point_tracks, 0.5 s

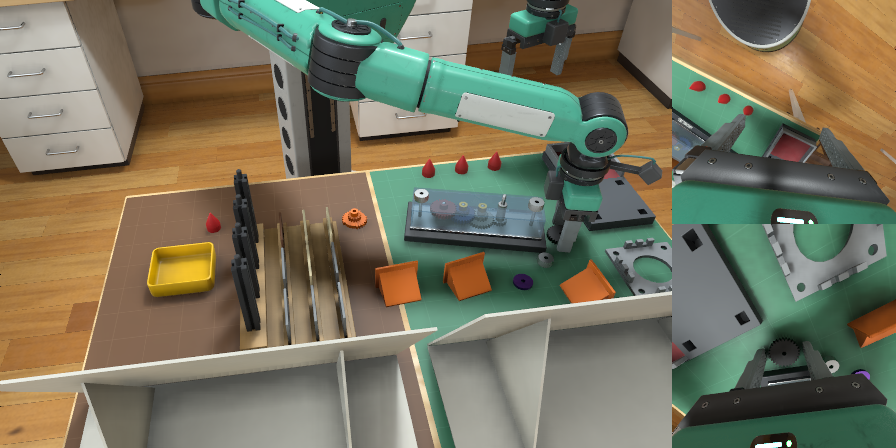R 378 12 928, 4 73 68, -16 68 -72, 54. L 363 -277 1034, 4 73 68, 90 -32 29, 110. Camera 673, -5 -73 -68
0: (579.9, 173.1, 0.847)
1: (558.6, 215.4, 0.955)
2: (564.4, 246.0, 0.901)
10: (544.1, 9.9, 0.952)
11: (557.9, 65.4, 1.053)
12: (501.8, 82.7, 1.015)

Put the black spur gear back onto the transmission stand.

0: (580.7, 170.1, 0.842)
1: (560.5, 217.6, 0.942)
2: (564.4, 238.1, 0.906)
10: (544.0, 9.9, 0.952)
11: (557.9, 65.4, 1.053)
12: (501.8, 82.8, 1.015)
